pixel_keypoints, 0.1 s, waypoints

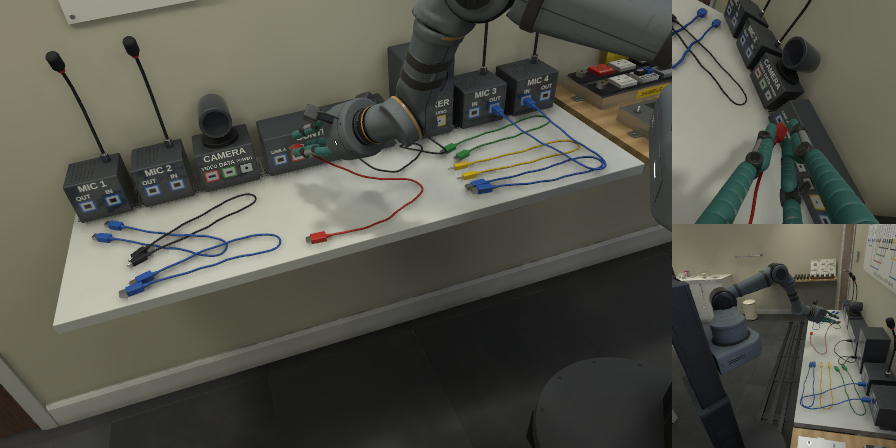R -67 -161 1020, -60 1 80, -41 -86 -30, 23. Base. Camera 1389, -11 -77 -63

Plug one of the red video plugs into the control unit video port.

R492389498469403507464382512 B500500500
